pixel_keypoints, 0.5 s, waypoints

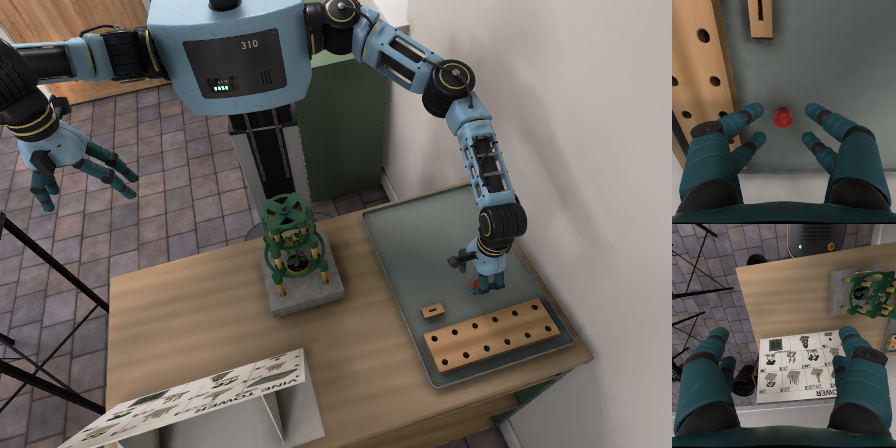R -409 -56 695, 6 58 81, 99 -16 5, 112, tips 19 -66 131, 19 66 131, -19 66 131, -19 -66 131. L 326 123 970, 5 58 81, -28 -77 57, 42, tips 19 29 131, 19 -29 131, -19 -29 131, -19 29 131. Base. Camera 951, -6 -58 -81

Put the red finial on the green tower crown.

R210367500215458500295439500t500500500i500500500m500500500r500500500 L645553539627573536641610533t500500500i500499500m500499500r500501500 B500500500
